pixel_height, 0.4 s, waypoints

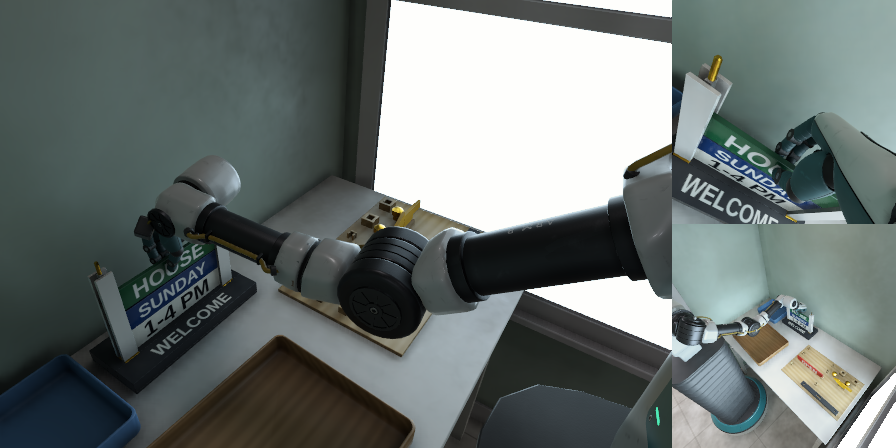R -277 541 626, -5 100 1, -84 -5 55, 2, tips 15 39 123, 24 56 125, 5 56 125, -10 40 62, -20 38 54. Base. Camera 698, 2 58 81, 100 -3 0

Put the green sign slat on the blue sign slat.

R167264151500500500498t501508497i499496498m500496498r500500500l500500500 B500500500
